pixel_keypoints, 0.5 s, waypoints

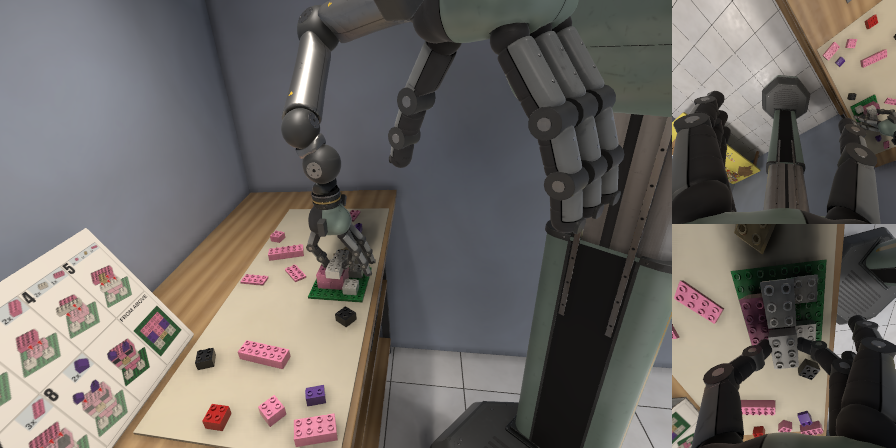R -1 86 857, 11 88 47, 96 3 -29, 24, tips 0 -22 144, 23 78 145, 0 20 146, -23 78 145. L 102 -42 275, 12 88 46, -60 -31 73, 126, tips 0 76 145, 23 -74 147, 0 -74 147, -23 -74 147. Base. Camera 555, -11 -88 -46

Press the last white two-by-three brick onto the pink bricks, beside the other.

R492486512493556507506556511t500531485i500500500m500455471r500500500 L650130500 B500500500
